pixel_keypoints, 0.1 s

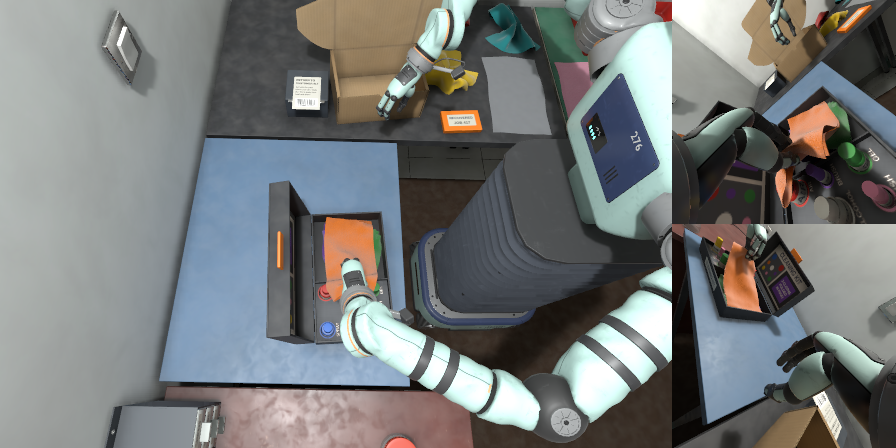R 139 -273 885, -9 43 90, -81 49 -31, 29, tips 13 19 105, 17 60 105, 4 60 105. L 33 112 767, -5 23 97, 23 95 -21, 0, tips 12 -28 105, 18 -40 105, 3 -39 106. Base. Camera 870, 2 -39 -92

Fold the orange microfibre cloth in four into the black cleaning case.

R568272500t500500500 L521570499t503472488i498515493m502509495 B500500500
